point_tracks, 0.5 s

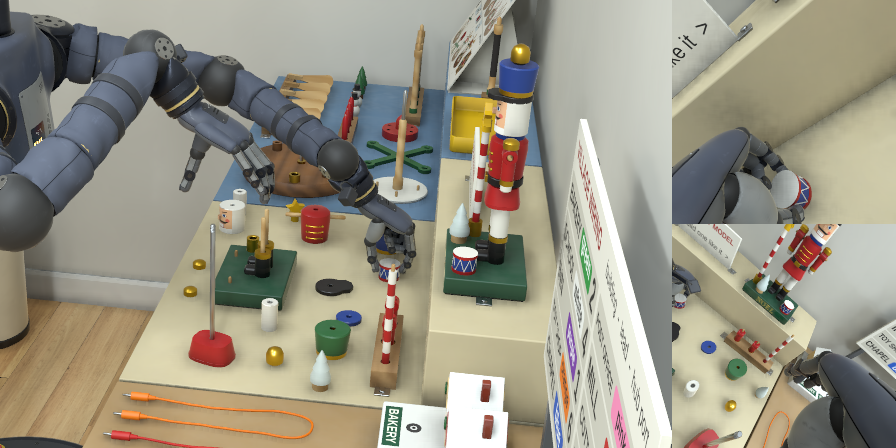R -161 -54 1635, -5 90 43, 100 7 -2, 96, tips 15 -12 123, 21 106 124, 4 106 125, -13 107 122, -28 104 102. L 98 76 2036, -5 91 42, -100 -5 -1, 18, tips 15 -23 124, 16 -70 125, 6 -43 72, -10 -40 64, -21 -39 58. Base. Camera 953, 5 -90 -42
0: (225.5, 108.3, 1.583)
1: (185.1, 183.4, 1.636)
2: (264.1, 188.9, 1.633)
3: (0.015, -0.012, 0.123)
4: (0.021, 0.106, 0.124)
5: (0.004, 0.106, 0.125)
6: (-0.013, 0.107, 0.122)
7: (-0.028, 0.104, 0.102)
10: (393.7, 204.6, 1.987)
11: (378.3, 264.3, 2.036)
12: (399.3, 265.5, 2.037)
13: (0.015, -0.023, 0.124)
14: (0.016, -0.070, 0.125)
15: (0.006, -0.043, 0.072)
16: (-0.010, -0.040, 0.064)
17: (-0.021, -0.039, 0.058)
base: (0.000, 0.000, 0.000)

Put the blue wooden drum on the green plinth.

0: (225.5, 108.2, 1.584)
1: (185.0, 183.3, 1.636)
2: (264.1, 188.8, 1.633)
10: (391.2, 197.9, 1.977)
11: (379.9, 258.4, 2.027)
12: (392.7, 259.1, 2.027)
13: (0.016, -0.035, 0.122)
14: (0.016, -0.058, 0.122)
15: (0.006, -0.043, 0.067)
16: (-0.010, -0.040, 0.059)
17: (-0.021, -0.040, 0.054)
